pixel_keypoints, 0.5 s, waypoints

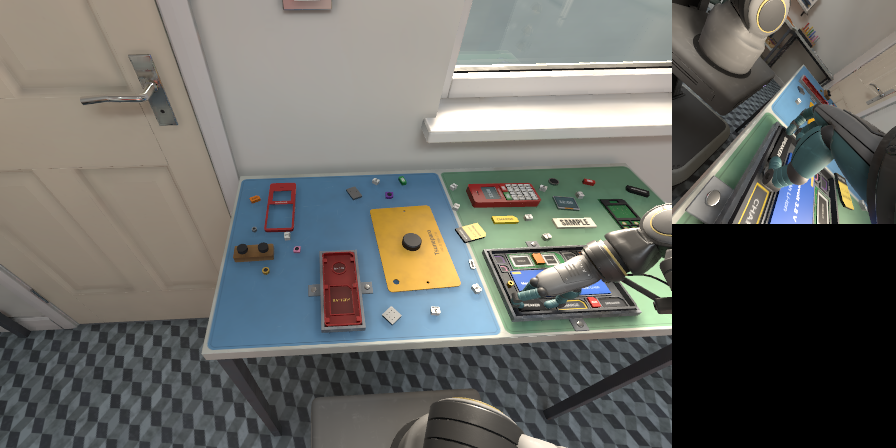R 334 142 562, -11 67 73, -99 -4 -11, 25, tips 13 14 91, 13 65 92, 5 38 53. Base. Head -3 48. Camera 1326, 0 -67 -74

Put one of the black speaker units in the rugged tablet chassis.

R737561501703621501682621502t501501500i501498499m500500500 E499500
